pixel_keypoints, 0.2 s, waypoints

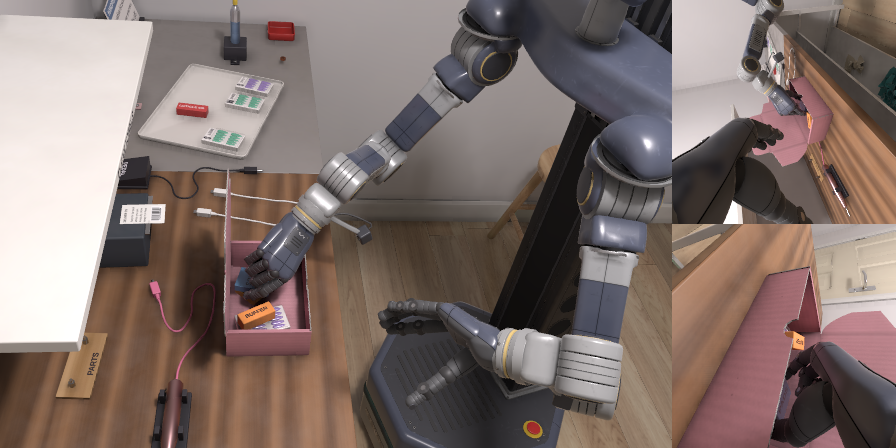R -143 98 1161, -70 44 56, -17 66 -73, 33, tips 15 13 124, 15 80 126, 7 43 70, -10 41 60, -22 40 55. L 89 182 877, -88 43 20, 17 69 -70, 96, tips 15 12 123, 21 -106 124, 4 -106 125, -13 -107 122, -28 -104 102. Base. Camera 904, 10 -73 -68

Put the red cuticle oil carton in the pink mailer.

R465531494423558496414593492t500500500i500500500m500501503r500500505l501500504 L649649500577760500556651500 B500500500
